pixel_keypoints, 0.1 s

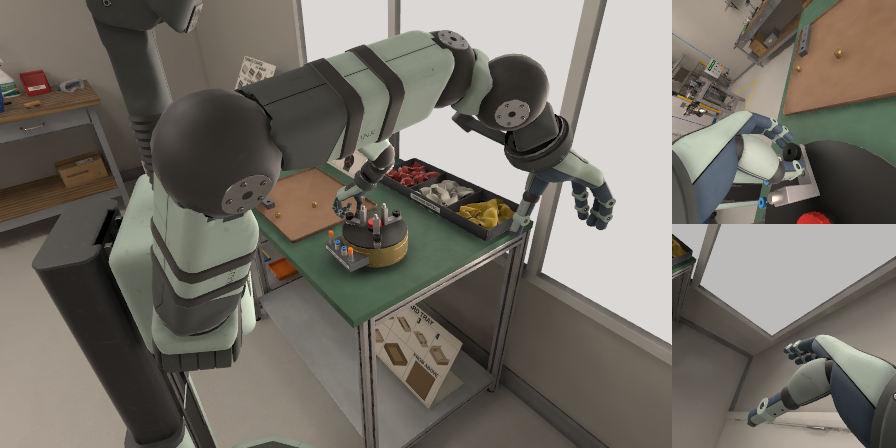R 270 -2 528, 7 84 54, 97 -18 16, 81, tips 13 -10 103, 18 89 104, 3 89 105, -11 90 102. L 41 -29 1243, 8 83 55, 98 4 -20, 28, tips 13 -19 105, 20 -60 106, 5 -60 105, -8 -34 55. Base. Camera 762, -7 -84 -54

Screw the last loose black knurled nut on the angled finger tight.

R736358500678507500749485500 L510429501519484501506483500t500497500i500504500m500502501r500500499 B500500500
